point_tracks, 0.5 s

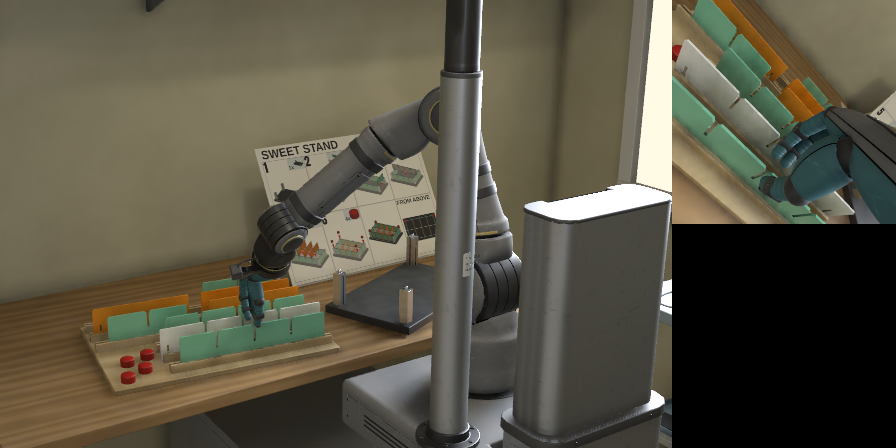R -140 159 1690, 0 95 30, -43 -27 86, 20, tips 13 23 104, 18 55 105, 4 56 105. Base. Camera 1597, 0 -95 -30
0: (251.1, 249.4, 1.654)
1: (257.1, 320.1, 1.672)
2: (248.8, 311.9, 1.707)
3: (0.013, 0.023, 0.104)
4: (0.018, 0.055, 0.105)
5: (0.004, 0.056, 0.105)
base: (0.000, 0.000, 0.000)

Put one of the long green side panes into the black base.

0: (251.2, 266.9, 1.663)
1: (255.3, 335.4, 1.689)
2: (250.4, 330.3, 1.709)
3: (0.013, 0.030, 0.104)
4: (0.018, 0.046, 0.105)
5: (0.004, 0.045, 0.106)
